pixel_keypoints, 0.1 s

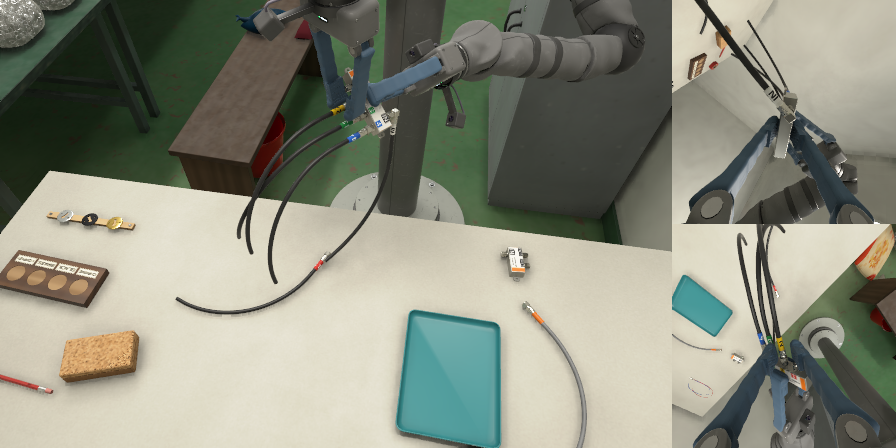R 14 -173 696, 8 59 80, -65 -58 49, 21. L 49 -186 719, -76 44 -47, 47 -13 -87, 16. Camera 753, -4 -62 -78

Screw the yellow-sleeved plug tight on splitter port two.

R504204501520330500499308503 L584275502535311514525307489
